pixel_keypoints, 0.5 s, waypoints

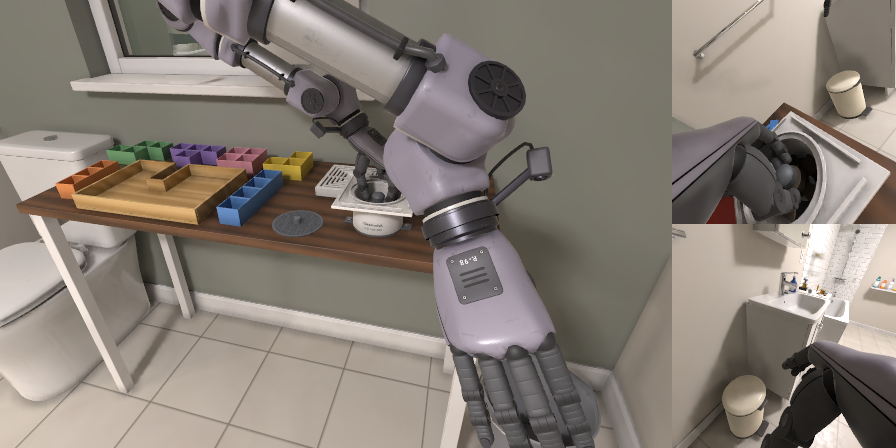R 179 133 338, 46 78 41, -11 51 -85, 96, tips 15 -12 123, 26 105 124, 5 106 125, -16 106 122, -40 102 103. L 85 -57 795, 3 85 52, -86 -24 44, 32, tips 14 -23 124, 23 -70 125, 5 -70 126, -11 -40 66, -27 -38 59. Base. Camera 427, -3 -86 -51

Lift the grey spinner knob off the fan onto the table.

R662576500t500500500 L541372501538448513541464486t500500500i500499501m500500500r500500499l500499500 B501499500
